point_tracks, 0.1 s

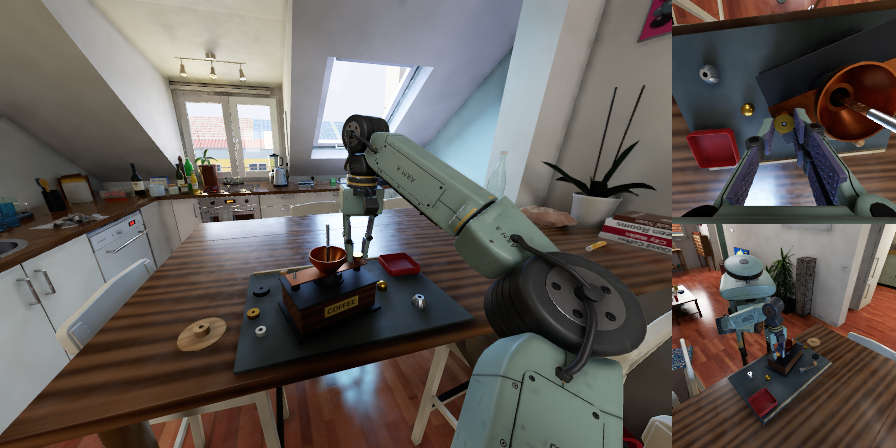R 48 60 513, -3 93 35, -99 2 -15, 24. Base. Head 13 19. Camera 352, 0 -95 -32
0: (359.7, 198.2, 0.471)
1: (365.1, 248.9, 0.516)
2: (346.5, 249.6, 0.510)
base: (0.000, 0.000, 0.000)
head: (0.226, 0.331)

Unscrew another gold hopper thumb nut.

0: (359.3, 197.5, 0.473)
1: (368.9, 248.4, 0.516)
2: (343.5, 248.1, 0.515)
